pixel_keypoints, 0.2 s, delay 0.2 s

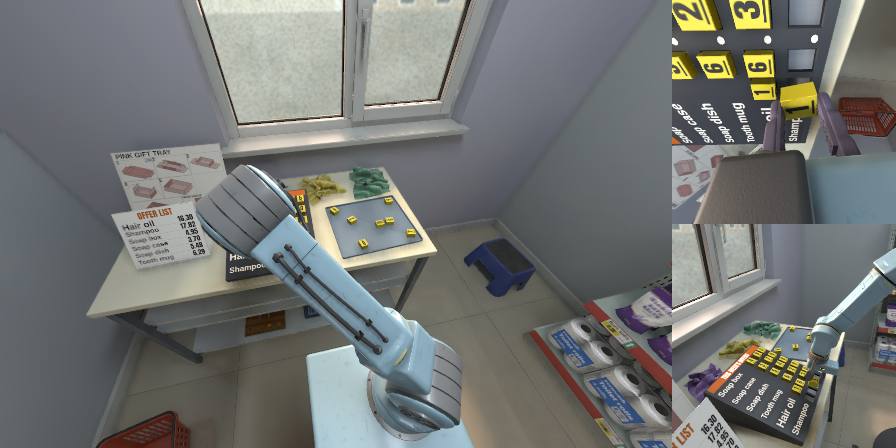R -209 88 780, -5 49 87, 40 81 -43, 32. Camera 731, 0 -69 -73

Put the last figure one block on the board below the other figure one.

R430525530437541518437550535
